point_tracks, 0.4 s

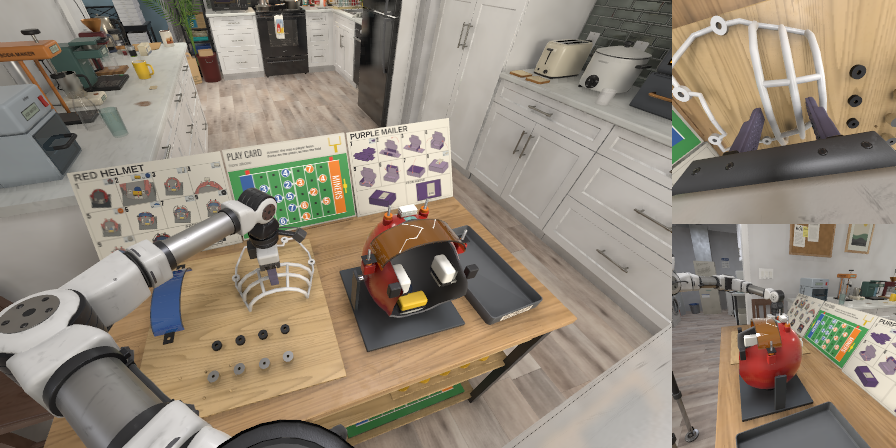R -169 125 758, 0 73 68, 27 66 -70, 58. Base. Head -25 43. Camera 701, 0 -73 -68
0: (264.5, 238.6, 0.676)
1: (270.4, 258.9, 0.785)
2: (273.6, 281.4, 0.731)
base: (0.000, 0.000, 0.000)
head: (-0.443, 0.751)

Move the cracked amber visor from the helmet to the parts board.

0: (262.2, 229.1, 0.655)
1: (268.6, 251.3, 0.764)
2: (271.8, 273.9, 0.709)
head: (-0.446, 0.750)
